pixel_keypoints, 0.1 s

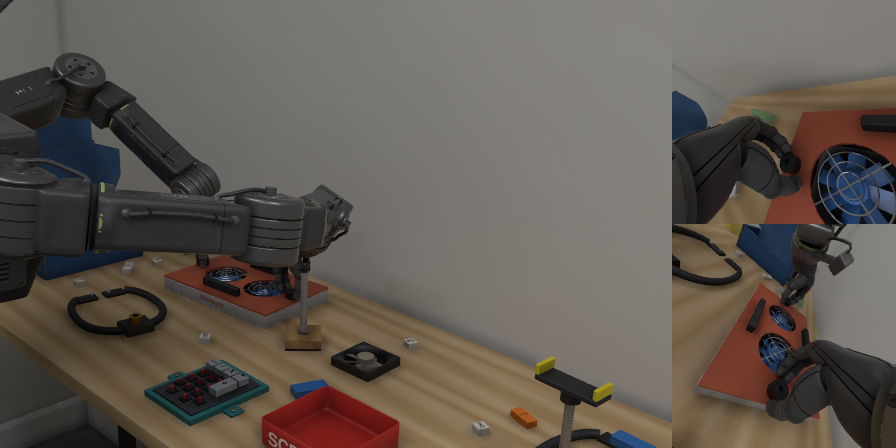R -82 120 1504, -3 95 31, -52 -28 81, 31, tips 12 17 104, 20 61 105, 5 61 105, -8 34 55, -18 33 50. L -264 68 1643, -2 95 31, 20 31 -93, 30, tips 12 -18 105, 20 -61 106, 6 -61 106, -9 -34 54, -18 -33 49. Base. Camera 629, 3 -95 -31

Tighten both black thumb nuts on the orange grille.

R456504500461604500448590500t500500500i500501500m500500500r500500500l500500500 L365463500367555502366544498t500500500i500500500m500500500r500500501l501500499 B500500500
